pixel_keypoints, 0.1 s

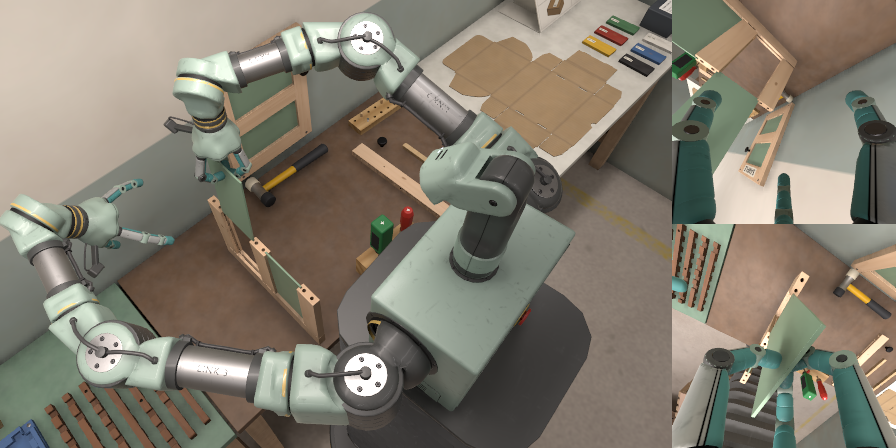R -223 -100 1034, 0 56 83, 72 -57 38, 1, tips 0 -11 132, 5 5 132, -5 5 132. L -407 -2 1050, 39 1 92, -76 56 32, 142, tips 0 82 147, 72 -42 146, -72 -42 146. Base. Camera 1233, -3 -54 -84

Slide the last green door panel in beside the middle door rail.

R371371491380435494392423495t500514490i484489484m517489483 L256496500t500500500i500500500m500500500 B500500500
